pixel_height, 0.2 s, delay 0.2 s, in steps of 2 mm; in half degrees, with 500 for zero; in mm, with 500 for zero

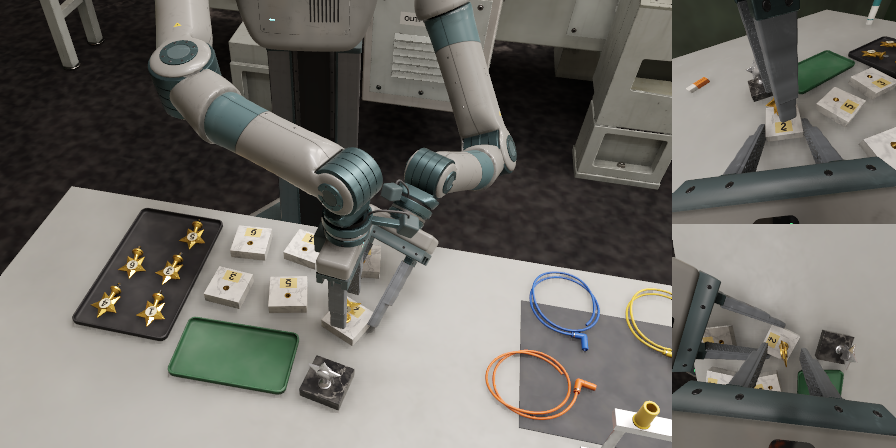R 18 779 589, 0 100 0, -33 0 -94, 60. L 37 827 615, -48 62 -62, -79 0 61, 65. Camera 1696, 0 71 70, 100 0 0

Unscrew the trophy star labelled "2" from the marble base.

R345302459500625500500 L356307435500500500490
